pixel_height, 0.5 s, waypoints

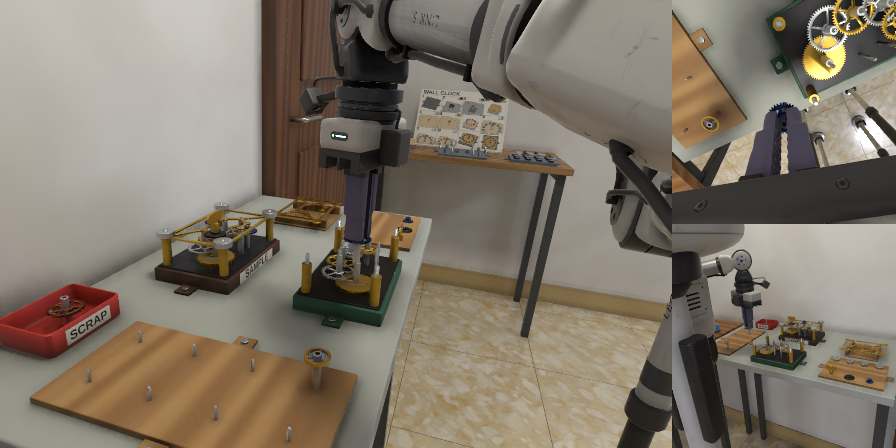R 34 159 451, -1 100 0, 51 1 86, 8. Base. Camera 294, 2 33 94, 100 -6 0

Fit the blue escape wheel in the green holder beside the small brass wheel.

R381206123501562499499 B500500500
